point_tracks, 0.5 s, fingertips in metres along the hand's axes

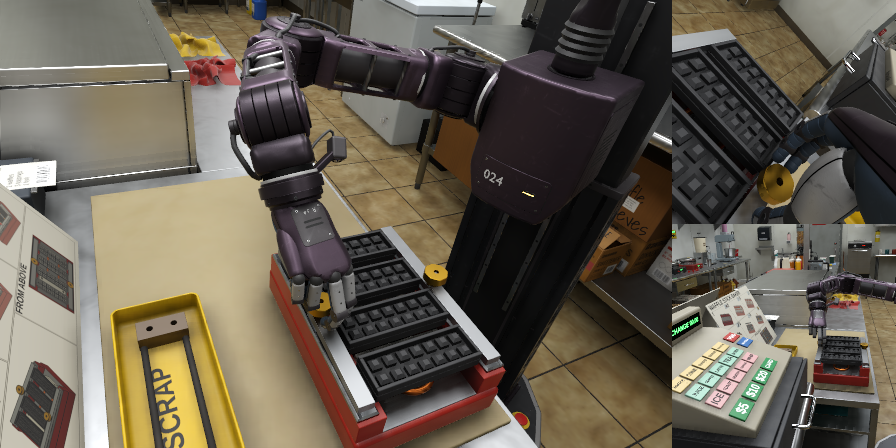R -18 84 501, -11 79 60, 54 56 -63, 38, tips 13 14 105, 20 65 105, 5 64 105, -8 34 56, -18 33 50. Base. Camera 484, 11 -79 -60
0: (330.3, 212.0, 0.429)
1: (305.8, 283.0, 0.519)
2: (333.3, 317.8, 0.483)
3 thumb: (0.013, 0.014, 0.105)
4 index: (0.020, 0.065, 0.105)
5 middle: (0.005, 0.064, 0.105)
6 ring: (-0.008, 0.034, 0.056)
7 little: (-0.018, 0.033, 0.050)
base: (0.000, 0.000, 0.000)

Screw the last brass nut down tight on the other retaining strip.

0: (330.9, 212.3, 0.430)
1: (303.1, 293.5, 0.507)
2: (336.9, 308.2, 0.495)
3 thumb: (0.013, 0.022, 0.105)
4 index: (0.019, 0.059, 0.105)
5 middle: (0.005, 0.056, 0.105)
7 little: (-0.017, 0.033, 0.049)
